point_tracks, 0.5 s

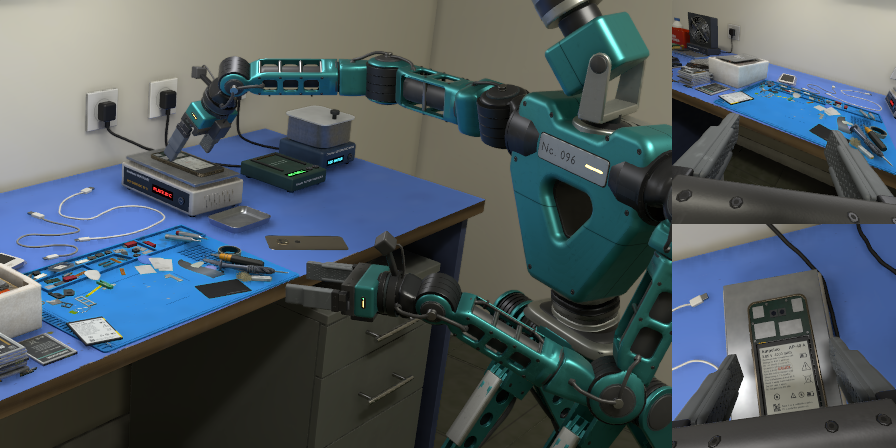R -299 -154 2280, -50 62 61, 63 -22 74, 88. L -48 89 1715, -96 -11 28, 30 -32 90, 87. Camera 1559, 10 -93 -35
0: (213.8, 107.1, 2.207)
1: (168.5, 151.9, 2.240)
2: (207.5, 143.1, 2.320)
10: (379.1, 290.7, 1.682)
11: (314.3, 268.7, 1.764)
12: (291.8, 294.2, 1.667)

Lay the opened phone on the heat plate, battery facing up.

0: (231.5, 71.1, 2.156)
1: (184.9, 117.5, 2.188)
2: (224.1, 109.7, 2.268)
10: (379.2, 290.9, 1.683)
11: (314.4, 268.7, 1.764)
12: (291.9, 294.3, 1.667)
